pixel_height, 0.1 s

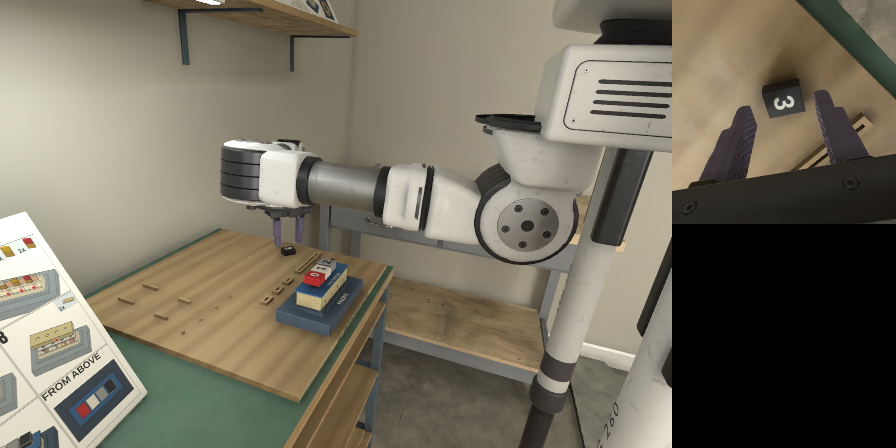R -105 399 918, 0 100 0, 86 0 51, 48. Base. Camera 450, 2 36 93, 100 -5 0

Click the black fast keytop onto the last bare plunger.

R287243040 B500500500
